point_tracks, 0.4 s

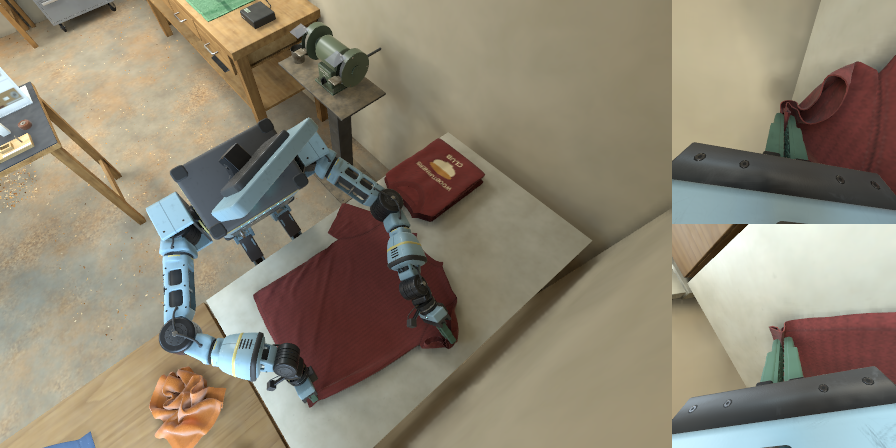R -72 550 1059, 33 78 54, -43 -38 82, 4. L 375 376 1087, 59 81 2, -21 13 97, 4. Base. Camera 1215, -7 -48 -88
0: (297.9, 375.4, 0.995)
1: (313.8, 398.4, 1.050)
2: (311.0, 392.4, 1.069)
10: (428.2, 308.3, 1.085)
11: (447.6, 337.1, 1.099)
12: (451.6, 338.5, 1.076)
base: (0.000, 0.000, 0.000)

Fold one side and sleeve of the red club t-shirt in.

0: (295.2, 372.3, 0.988)
1: (311.9, 396.1, 1.041)
2: (309.2, 390.4, 1.060)
10: (426.6, 298.9, 1.054)
11: (445.0, 328.3, 1.074)
12: (449.2, 330.0, 1.051)
